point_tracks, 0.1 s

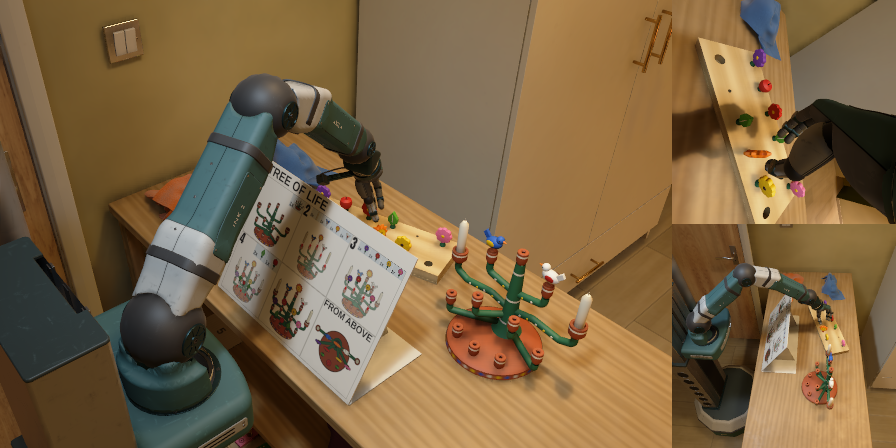R 87 -31 1540, 26 85 46, 9 -49 87, 39, tips 15 20 124, 21 74 125, 5 74 125. Base. Camera 1015, 1 -80 -60
0: (361.0, 160.7, 1.486)
1: (373.8, 215.6, 1.515)
2: (374.9, 202.9, 1.566)
3: (0.015, 0.020, 0.124)
4: (0.021, 0.074, 0.125)
5: (0.005, 0.074, 0.125)
base: (0.000, 0.000, 0.000)

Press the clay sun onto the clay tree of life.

0: (357.0, 163.2, 1.485)
1: (376.4, 216.3, 1.512)
2: (374.3, 204.2, 1.565)
